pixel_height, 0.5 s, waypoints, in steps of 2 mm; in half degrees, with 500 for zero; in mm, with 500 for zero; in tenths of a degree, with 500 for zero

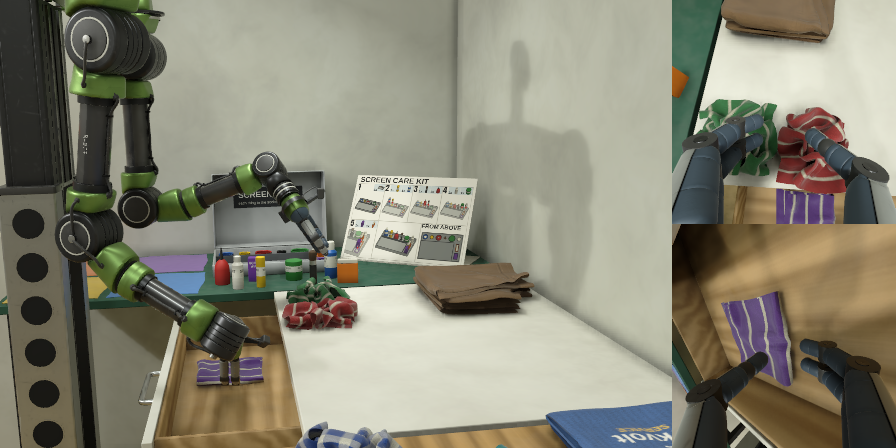R -244 583 1539, -8 80 59, 3 60 -80, 34, tips 0 -26 145, 12 25 146, -12 25 146. L -43 363 1779, 52 85 7, 14 0 -99, 45, tips 0 32 145, 12 -30 147, -12 -30 147. Base. Camera 1326, 0 17 99, 100 2 0

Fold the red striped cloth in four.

R251330417452498481499t500500500i500499500m500500500 L321246481500500500499t500500500i500500500m500500500 B500500500
